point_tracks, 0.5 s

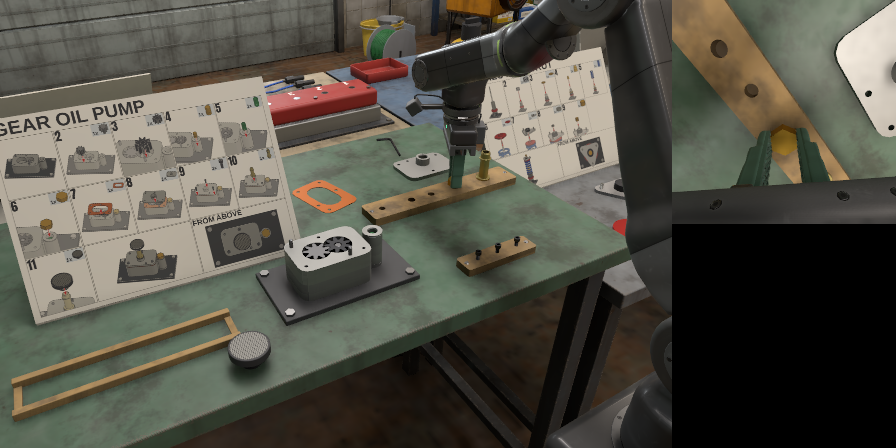R 233 -90 1100, 3 84 54, 5 -54 84, 23. Camera 1401, -3 -84 -54
0: (459.6, 118.9, 1.036)
1: (455.7, 182.1, 1.082)
2: (453.0, 171.7, 1.119)

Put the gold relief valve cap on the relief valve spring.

0: (441.7, 103.4, 0.955)
1: (442.9, 171.1, 1.005)
2: (431.3, 162.9, 1.034)
